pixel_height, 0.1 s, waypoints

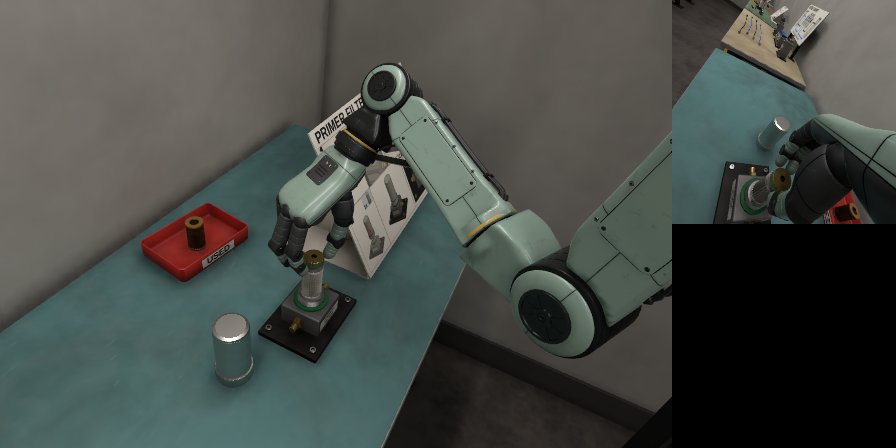R 8 488 524, 0 100 0, -83 0 -56, 36, tips 20 29 149, 31 83 150, 8 83 150, -13 49 80. Camera 636, 5 63 78, 100 -9 0

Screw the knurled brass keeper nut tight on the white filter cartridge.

R314255148499500499499t500500500i500501500m500500500r500500500
